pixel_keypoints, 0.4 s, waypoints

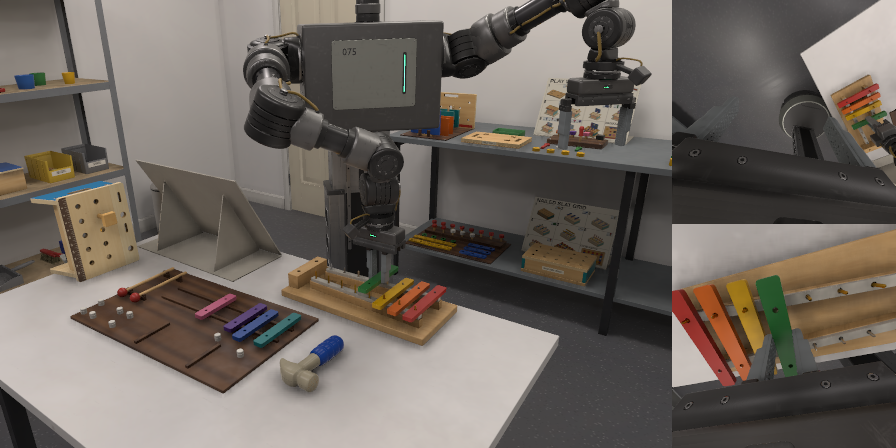R 98 118 1235, 3 93 35, -80 -19 56, 23. L 504 -164 1061, 3 93 36, -99 7 -12, 110. Base. Camera 643, -3 -93 -36

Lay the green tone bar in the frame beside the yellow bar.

R542508503544582508538580498 L762282500 B500500501
